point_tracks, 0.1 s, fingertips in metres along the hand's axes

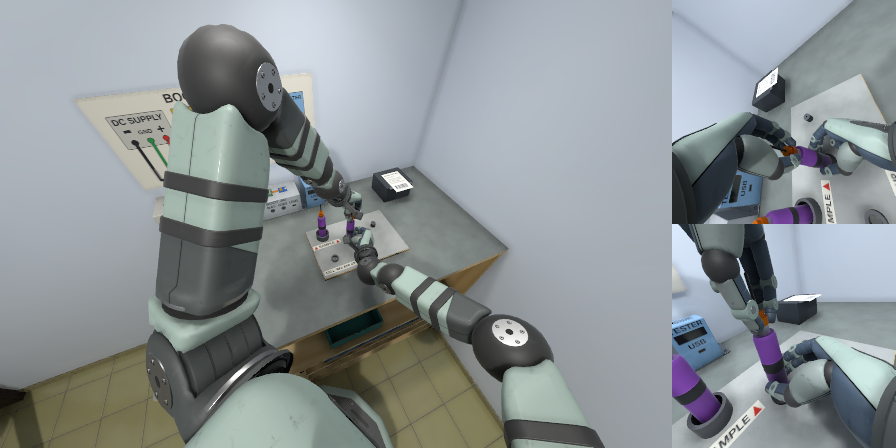R 47 34 738, -60 -13 79, 72 -51 47, 16, tips 12 25 104, 20 52 105, 4 54 105, -8 37 47. L 45 -21 678, -1 69 73, -56 60 -57, 9, tips 14 -29 104, 20 -51 105, 5 -52 104, -8 -34 52. Base. Head 39 47. Camera 611, 0 -68 -74
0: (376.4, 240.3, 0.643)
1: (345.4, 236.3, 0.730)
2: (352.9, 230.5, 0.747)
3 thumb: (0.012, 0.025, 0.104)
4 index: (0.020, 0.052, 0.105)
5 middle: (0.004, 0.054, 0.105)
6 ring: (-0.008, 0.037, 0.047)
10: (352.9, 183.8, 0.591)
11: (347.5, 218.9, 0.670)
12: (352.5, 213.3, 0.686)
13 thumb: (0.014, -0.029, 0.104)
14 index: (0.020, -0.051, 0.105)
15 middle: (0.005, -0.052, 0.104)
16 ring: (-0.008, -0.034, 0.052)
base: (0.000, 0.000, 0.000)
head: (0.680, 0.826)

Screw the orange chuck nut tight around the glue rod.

0: (376.1, 240.7, 0.645)
1: (346.7, 235.6, 0.734)
2: (351.2, 232.1, 0.744)
3 thumb: (0.014, 0.053, 0.092)
4 index: (0.018, 0.037, 0.098)
5 middle: (0.004, 0.040, 0.099)
10: (352.9, 183.3, 0.590)
11: (347.4, 216.4, 0.675)
12: (353.1, 214.3, 0.682)
13 thumb: (0.014, -0.039, 0.101)
14 index: (0.019, -0.047, 0.104)
15 middle: (0.005, -0.048, 0.103)
16 ring: (-0.008, -0.034, 0.051)
head: (0.678, 0.827)
